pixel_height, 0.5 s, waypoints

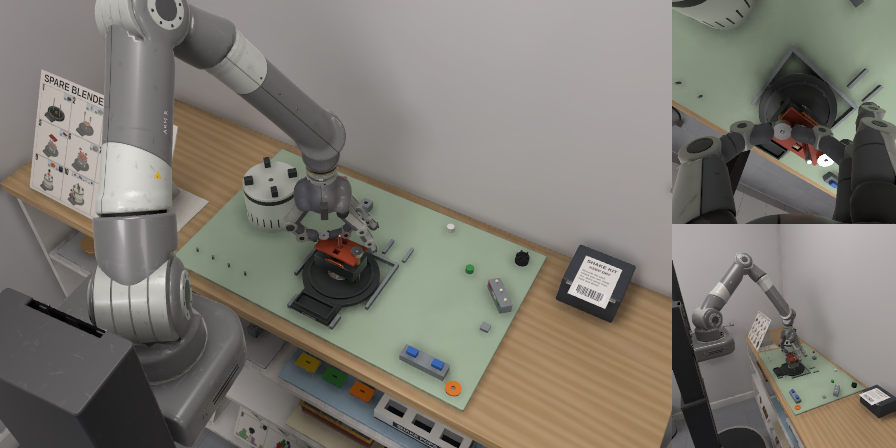R -46 1077 971, 0 100 0, 100 0 7, 20, tips 0 -25 158, 30 105 173, 0 19 160, -30 95 176. Base. Camera 1197, -2 73 68, 100 2 0

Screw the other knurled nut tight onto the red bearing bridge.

R324236120500437500509t500495500i500501500m500504499r500499500 B500500500
